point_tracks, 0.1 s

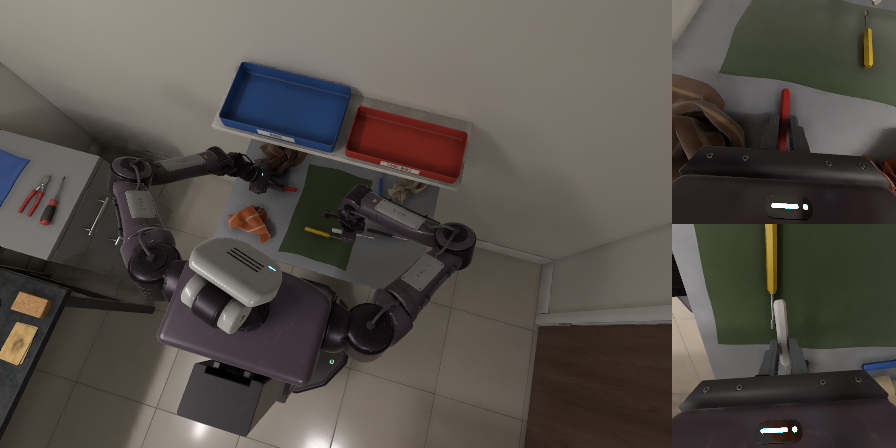R 48 31 1266, 0 28 96, 19 -94 27, 14. L -206 -139 1357, 66 29 69, -16 96 -25, 14. Base. Camera 2041, 0 -28 -96
0: (350.0, 222.3, 1.150)
1: (347.7, 236.5, 1.261)
2: (349.5, 227.3, 1.270)
10: (254.0, 173.7, 1.274)
11: (279.2, 190.2, 1.352)
12: (281.0, 181.8, 1.361)
base: (0.000, 0.000, 0.000)

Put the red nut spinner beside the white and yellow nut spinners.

0: (338.0, 217.2, 1.155)
1: (336.8, 231.2, 1.266)
2: (338.7, 223.3, 1.274)
10: (253.9, 174.0, 1.273)
11: (279.3, 189.8, 1.353)
12: (280.8, 182.6, 1.360)
